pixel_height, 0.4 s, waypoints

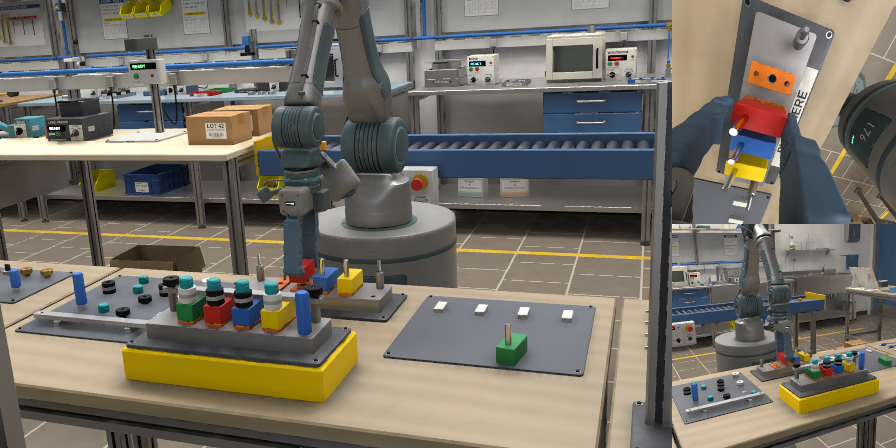R -79 431 1404, 0 100 1, 34 -1 94, 59. Base. Camera 496, -2 25 97, 100 6 0

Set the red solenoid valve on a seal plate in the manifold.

R307263061500501500492 B500500500
